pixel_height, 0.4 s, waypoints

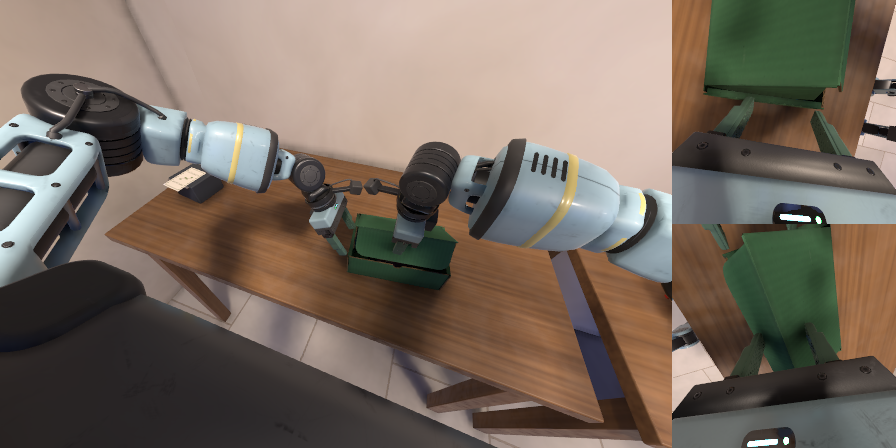R 147 397 320, 5 97 23, 30 -23 93, 57. L 28 460 369, 45 89 -13, -30 1 -95, 80. Base. Head 20 48. Camera 544, 0 74 67, 100 0 0

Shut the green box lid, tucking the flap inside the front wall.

R396248116517501495508 L345239075497500503499 B500500500
